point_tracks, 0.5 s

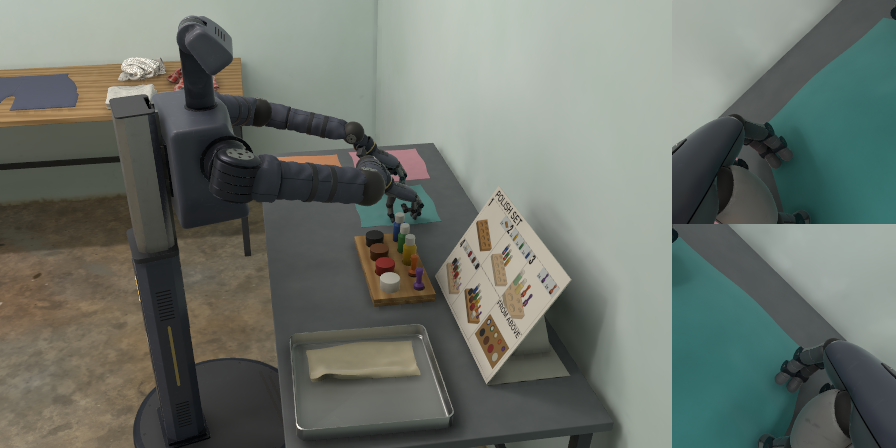R 207 -23 2121, 9 85 51, 96 -21 19, 50, tips 15 15 124, 24 79 126, 6 80 126, -10 40 66, -21 39 59. L 176 -125 2295, 9 86 51, -100 9 2, 50, tips 15 -14 124, 23 -79 125, 6 -79 126, -10 -40 66, -21 -39 59. Base. Camera 1070, -1 -86 -50
0: (400.9, 180.6, 2.059)
1: (391.7, 217.8, 2.114)
2: (413.2, 212.9, 2.127)
3: (0.015, 0.015, 0.124)
4: (0.024, 0.079, 0.126)
5: (0.006, 0.080, 0.126)
6: (-0.010, 0.040, 0.066)
7: (-0.021, 0.039, 0.059)
10: (386.3, 152.3, 2.234)
11: (377.5, 186.1, 2.295)
12: (398.6, 184.2, 2.294)
13: (0.015, -0.014, 0.124)
14: (0.023, -0.079, 0.125)
15: (0.006, -0.079, 0.126)
16: (-0.010, -0.040, 0.066)
17: (-0.021, -0.039, 0.059)
base: (0.000, 0.000, 0.000)

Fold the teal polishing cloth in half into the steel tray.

0: (400.7, 182.4, 2.063)
1: (391.5, 219.5, 2.118)
2: (413.0, 214.6, 2.131)
3: (0.015, 0.014, 0.124)
10: (386.2, 153.7, 2.236)
11: (377.4, 187.4, 2.298)
12: (398.5, 185.5, 2.296)
17: (-0.021, -0.039, 0.060)
base: (0.000, 0.000, 0.001)
